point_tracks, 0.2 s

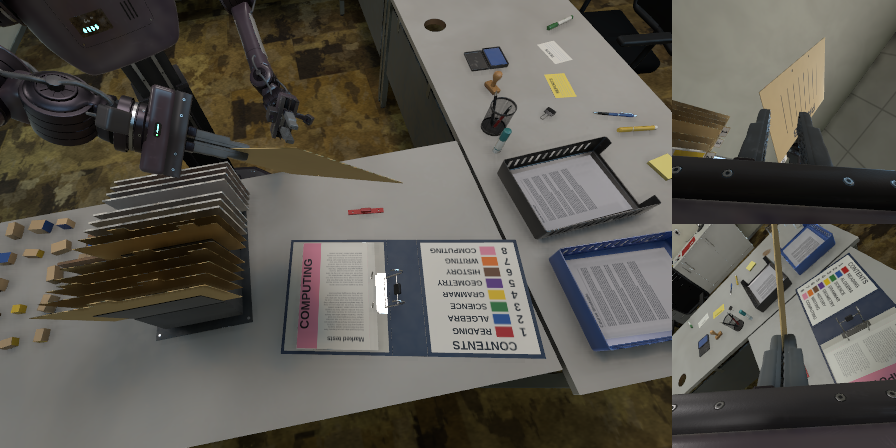R -144 -108 477, 88 14 45, -18 98 5, 1. L -110 -224 786, 30 64 -71, 34 -77 -55, 26. Base. Camera 1616, -5 -45 -89
0: (146.2, 128.6, 0.423)
1: (239.8, 143.5, 0.476)
2: (237.5, 157.4, 0.477)
10: (281.5, 112.7, 0.872)
11: (292.7, 123.1, 0.774)
12: (287.8, 140.4, 0.799)
base: (0.000, 0.000, 0.000)

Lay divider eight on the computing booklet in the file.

0: (182.3, 136.9, 0.476)
1: (263.8, 150.1, 0.522)
2: (261.3, 162.3, 0.525)
10: (281.5, 112.8, 0.872)
11: (292.7, 123.2, 0.774)
12: (287.8, 140.5, 0.799)
